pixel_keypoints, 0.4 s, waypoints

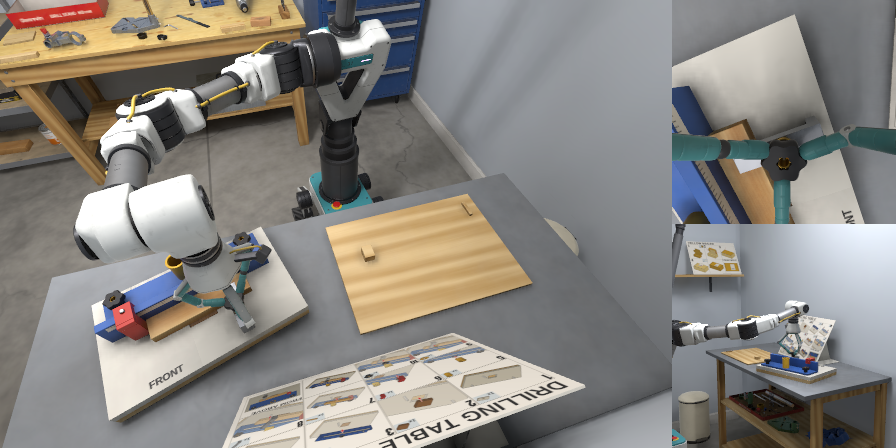R -190 162 620, 1 61 79, -33 75 -57, 28, tips 0 -20 165, 17 12 166, -19 9 166. Base. Camera 654, -2 -61 -79

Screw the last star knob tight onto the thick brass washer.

R384579499410617485394628514t500522486i474483482m529486482 B500500500
